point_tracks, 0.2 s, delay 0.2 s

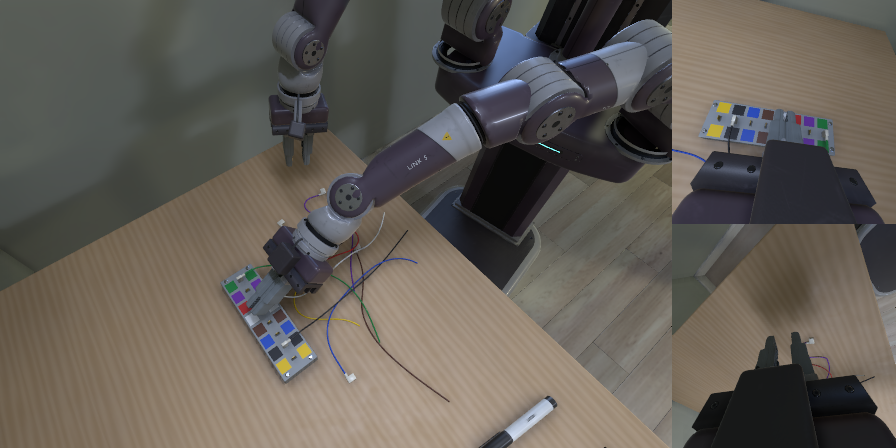R -74 -129 744, -10 61 79, 97 -11 21, 22. L -118 124 607, -64 73 23, -61 -66 44, 4. Camera 1423, -1 -54 -84
0: (297.6, 101.5, 0.649)
1: (285.2, 156.2, 0.739)
2: (307.1, 154.6, 0.748)
10: (306.8, 247.5, 0.580)
11: (254.7, 297.4, 0.612)
12: (262.7, 309.0, 0.602)

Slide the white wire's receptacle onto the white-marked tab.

0: (297.5, 101.5, 0.649)
1: (285.2, 156.2, 0.739)
2: (307.1, 154.5, 0.748)
10: (310.1, 254.0, 0.598)
11: (262.4, 303.6, 0.634)
12: (269.0, 312.9, 0.625)
